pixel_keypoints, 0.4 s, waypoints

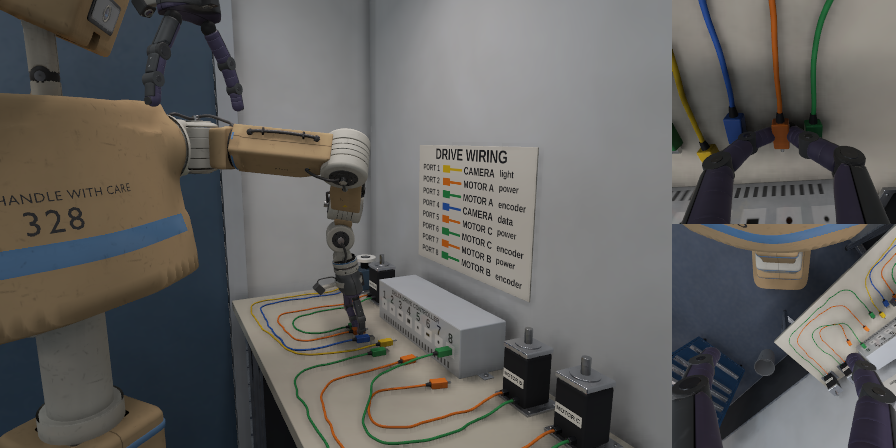R -171 -159 596, 7 99 16, 46 -17 87, 126, tips 0 -74 146, 0 74 147. L 52 253 1164, 18 96 23, -32 -16 93, 9, tips 0 10 144, 0 -16 145. Base. Camera 1329, -2 -98 -18

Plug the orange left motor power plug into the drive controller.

R353160500 L505577535512641531514644539t500484492i500530485
